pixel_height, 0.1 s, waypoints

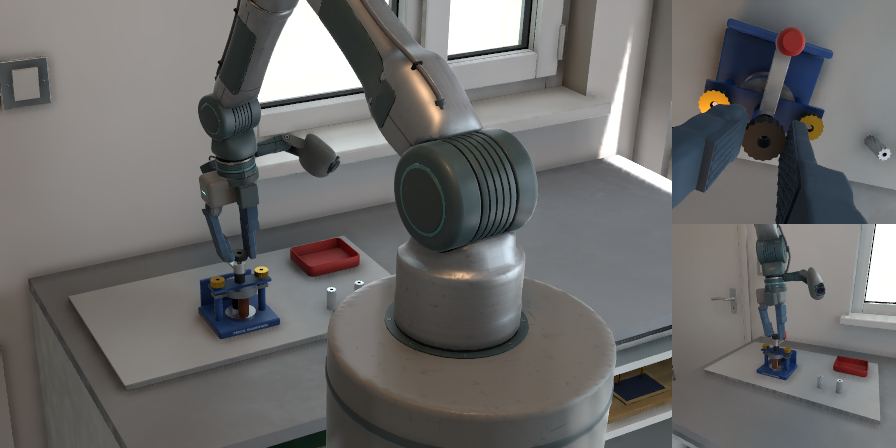R -139 830 1651, 8 100 5, 88 -9 46, 26. Base. Camera 977, 1 43 90, 100 -1 0

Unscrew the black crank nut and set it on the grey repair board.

R246249147500501500491 B500500500
